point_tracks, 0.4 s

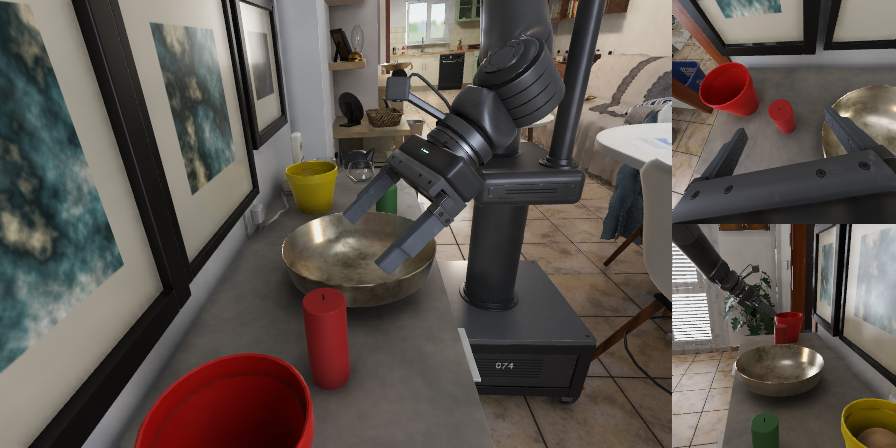R 39 11 421, -69 71 15, -25 -43 87, 110. Camera 1123, -6 -90 -43
0: (445.6, 155.5, 0.403)
1: (390.9, 262.2, 0.364)
2: (352.2, 210.4, 0.477)

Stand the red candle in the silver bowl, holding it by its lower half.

0: (423.4, 203.3, 0.395)
1: (355.5, 312.4, 0.363)
2: (338.2, 249.0, 0.480)
